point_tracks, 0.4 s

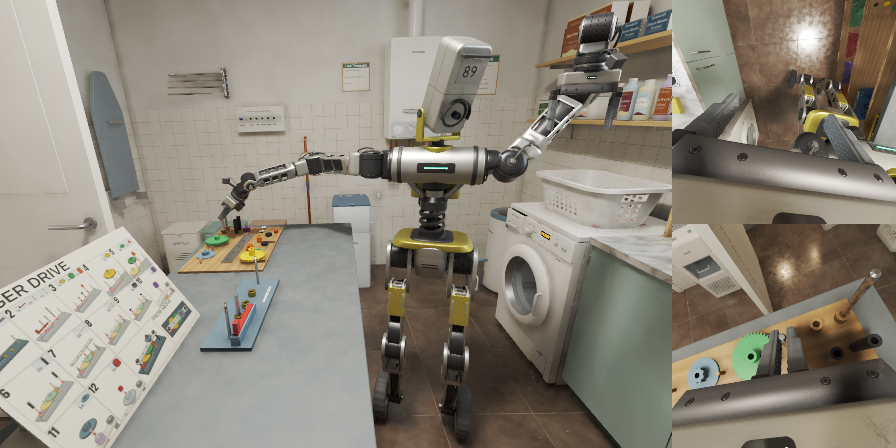R -493 -32 1405, -65 68 34, 16 -31 94, 9. L 598 -243 801, 3 95 31, -95 -7 30, 110. Base. Camera 507, -3 -95 -32
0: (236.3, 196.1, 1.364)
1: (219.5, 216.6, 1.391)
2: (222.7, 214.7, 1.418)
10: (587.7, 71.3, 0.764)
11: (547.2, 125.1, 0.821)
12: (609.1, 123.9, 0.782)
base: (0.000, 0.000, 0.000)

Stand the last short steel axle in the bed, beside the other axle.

0: (239.7, 201.1, 1.275)
1: (222.2, 222.7, 1.307)
2: (224.6, 221.2, 1.325)
10: (587.6, 71.4, 0.764)
11: (547.1, 125.2, 0.821)
12: (608.9, 124.0, 0.782)
